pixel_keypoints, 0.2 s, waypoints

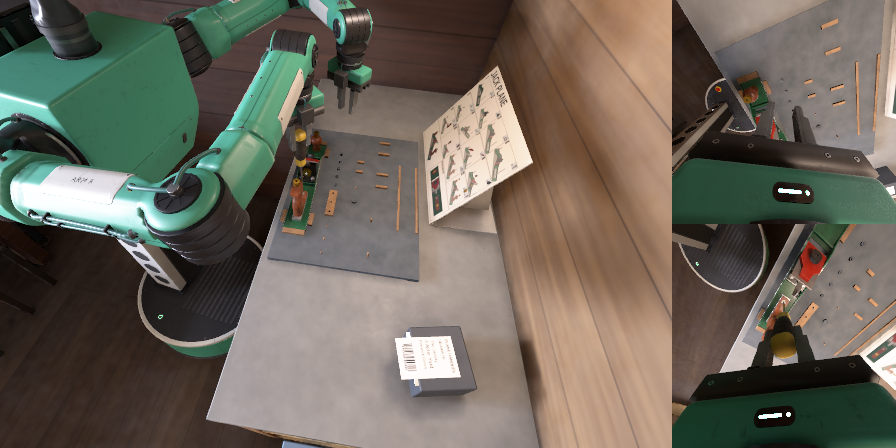R -87 -196 750, -4 59 81, 82 -44 36, 28. L 31 -336 895, -4 59 81, 78 52 -34, 27. Base. Camera 716, 4 -59 -81

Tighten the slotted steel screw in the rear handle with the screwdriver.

R460309501458377511466377491 L513261500 B500500500
